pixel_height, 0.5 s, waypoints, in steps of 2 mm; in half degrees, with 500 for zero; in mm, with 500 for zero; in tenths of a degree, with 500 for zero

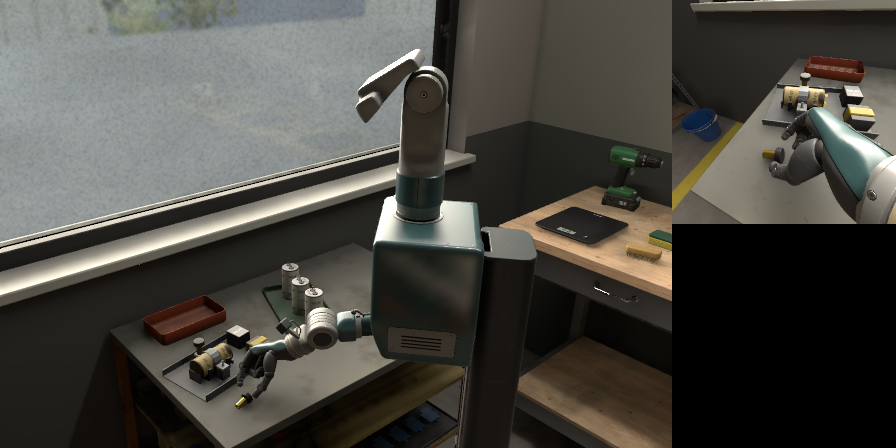R -188 937 1234, -43 79 -43, -72 0 70, 25, tips 15 19 125, 15 75 125, 7 44 74, -10 41 66, -22 39 59. Base. Camera 1800, 0 39 92, 100 -1 0

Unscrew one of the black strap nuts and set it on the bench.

R247394420500489500500t500500499m500500500r500500500l500500500 B500500500
